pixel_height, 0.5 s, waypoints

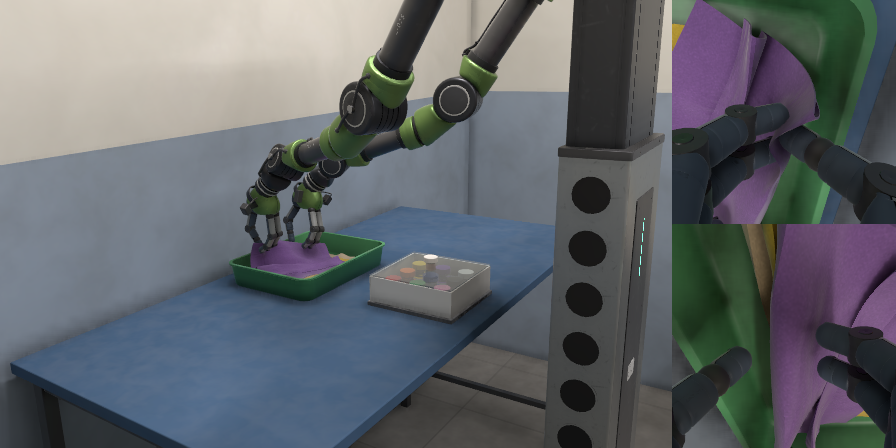R -111 481 1658, -21 97 -13, 77 8 -64, 40, tips 0 -29 146, 12 28 147, -12 28 147. L -198 467 1567, -7 100 5, -83 -9 55, 0, tips 0 6 143, 12 -6 145, -12 -6 145. Base. Camera 555, -1 26 97, 100 3 0

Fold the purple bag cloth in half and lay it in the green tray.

R297245059500500500501i500500499m500500500 L262245088t500483490i500515493m500514493 B500500500
